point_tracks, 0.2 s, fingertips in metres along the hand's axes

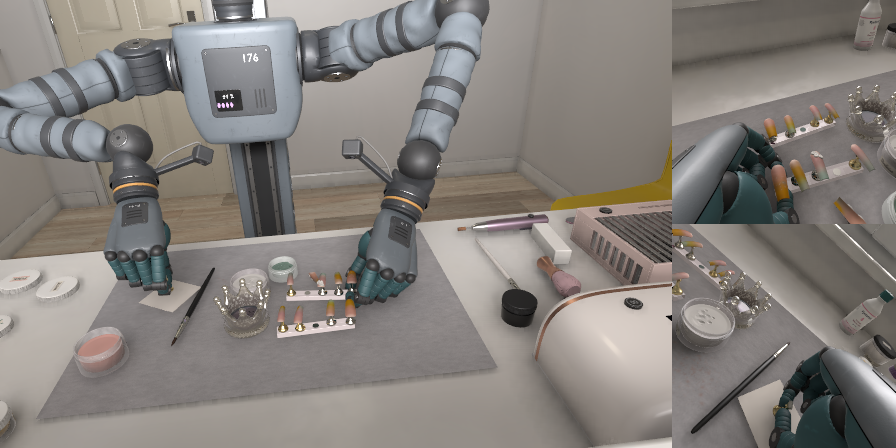R -245 98 634, 11 91 39, 23 36 -90, 0, tips 18 37 106, 19 52 108, 6 45 63, -11 42 56, -22 42 51. L 16 103 618, -50 78 38, -5 -47 88, 3, tips 16 -33 107, 18 -58 109, 6 -45 63, -10 -43 57, -22 -42 52. Camera 384, -5 -88 -47
0: (142.0, 213.9, 0.587)
1: (166.1, 287.2, 0.643)
2: (164.5, 294.2, 0.625)
3 thumb: (0.018, 0.037, 0.106)
4 index: (0.019, 0.052, 0.108)
5 middle: (0.006, 0.045, 0.063)
6 ring: (-0.011, 0.042, 0.056)
7 little: (-0.022, 0.042, 0.051)
10: (393.7, 230.8, 0.572)
11: (346.1, 291.6, 0.629)
12: (347.3, 301.8, 0.608)
13 thumb: (0.016, -0.033, 0.107)
14 index: (0.018, -0.058, 0.109)
15 middle: (0.006, -0.045, 0.063)
16 ring: (-0.010, -0.043, 0.057)
17 little: (-0.022, -0.042, 0.052)

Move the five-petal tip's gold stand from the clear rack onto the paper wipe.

0: (143.5, 217.5, 0.589)
1: (167.4, 290.2, 0.645)
2: (165.8, 297.2, 0.627)
3 thumb: (0.018, 0.039, 0.105)
4 index: (0.020, 0.049, 0.106)
5 middle: (0.006, 0.044, 0.066)
6 ring: (-0.011, 0.042, 0.058)
7 little: (-0.021, 0.041, 0.053)
10: (393.5, 231.0, 0.573)
11: (345.9, 292.3, 0.627)
12: (347.0, 301.2, 0.609)
13 thumb: (0.017, -0.038, 0.104)
14 index: (0.019, -0.052, 0.105)
15 middle: (0.006, -0.044, 0.063)
16 ring: (-0.010, -0.042, 0.056)
